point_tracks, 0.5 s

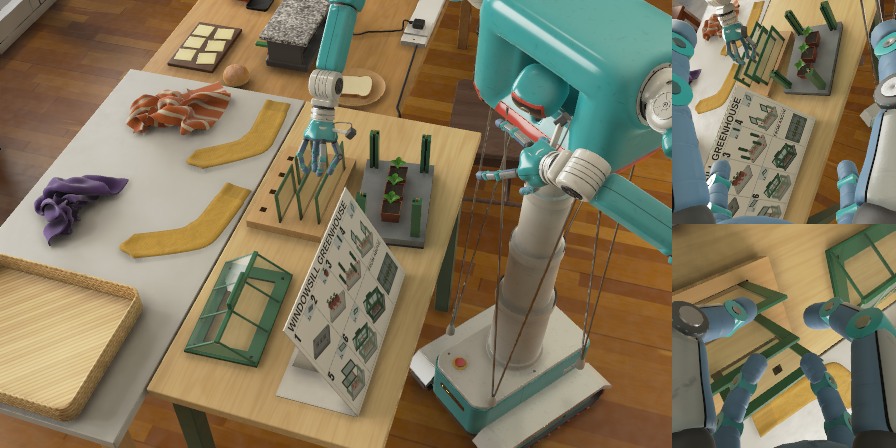R -47 -137 2021, -11 96 24, -97 -5 -24, 46, tips 0 -33 123, 26 0 123, 0 26 124, -27 0 124. L 338 -126 1531, -35 -21 91, 85 -47 22, 126, tips 0 73 123, 73 0 123, 0 -73 123, -73 0 123. Base. Camera 1564, -3 -68 -73
0: (321.2, 121.2, 1.992)
1: (328.8, 169.4, 2.028)
2: (303.5, 167.7, 2.013)
3: (0.000, -0.033, 0.123)
4: (0.026, 0.000, 0.123)
5: (0.000, 0.026, 0.124)
6: (-0.027, 0.000, 0.124)
10: (549.0, 166.1, 1.422)
11: (542.2, 139.7, 1.547)
12: (480.6, 174.4, 1.515)
13: (0.000, 0.073, 0.123)
14: (0.073, 0.000, 0.123)
15: (0.000, -0.073, 0.123)
16: (-0.073, 0.000, 0.123)
base: (0.000, 0.000, 0.000)

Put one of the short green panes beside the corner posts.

0: (297.6, 116.1, 2.032)
1: (299.3, 163.2, 2.065)
2: (284.7, 162.2, 2.048)
3: (0.000, -0.017, 0.119)
4: (0.009, 0.000, 0.118)
5: (0.000, 0.010, 0.117)
6: (-0.010, 0.000, 0.118)
10: (549.0, 166.0, 1.421)
11: (542.2, 139.7, 1.547)
12: (480.6, 174.4, 1.515)
